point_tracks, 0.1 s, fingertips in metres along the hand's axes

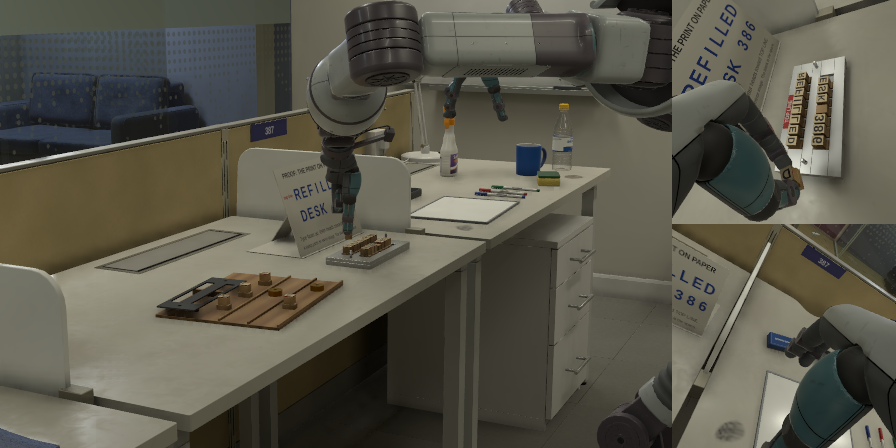R 332 -266 2579, 1 98 20, -81 -12 58, 119, tips 21 -14 152, 30 130 154, 6 130 155. L 22 2 2246, 3 100 8, 10 7 -99, 3, tips 21 -41 153, 24 -74 155, 9 -56 79. Base. Camera 555, 0 -98 -20
0: (475.4, 60.9, 2.554)
1: (500.5, 113.3, 2.539)
2: (449.0, 110.0, 2.619)
3 thumb: (0.021, -0.014, 0.152)
4 index: (0.030, 0.130, 0.154)
5 middle: (0.006, 0.130, 0.155)
10: (344.1, 166.1, 2.237)
11: (346.2, 224.3, 2.235)
12: (345.0, 223.5, 2.258)
13 thumb: (0.021, -0.041, 0.153)
14 index: (0.024, -0.074, 0.155)
15 middle: (0.009, -0.056, 0.079)
base: (0.000, 0.000, 0.000)

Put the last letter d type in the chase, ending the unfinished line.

0: (475.5, 60.9, 2.554)
1: (500.5, 113.4, 2.539)
2: (449.1, 110.1, 2.619)
10: (352.7, 163.2, 2.269)
11: (355.6, 220.5, 2.268)
12: (352.4, 220.0, 2.286)
13 thumb: (0.023, -0.054, 0.149)
14 index: (0.026, -0.061, 0.150)
